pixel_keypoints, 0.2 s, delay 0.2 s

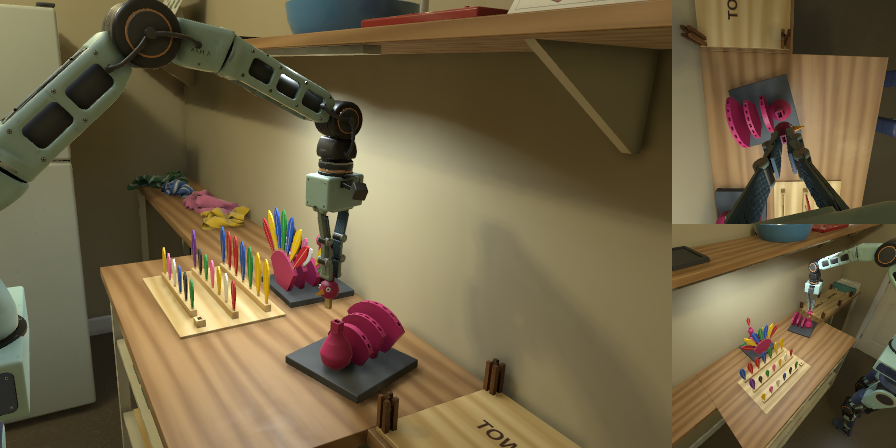R -10 84 1023, -5 96 26, -69 16 -70, 10. Base. Camera 1436, 3 -96 -27

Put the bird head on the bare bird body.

R506479491506568488500572495 B500500500
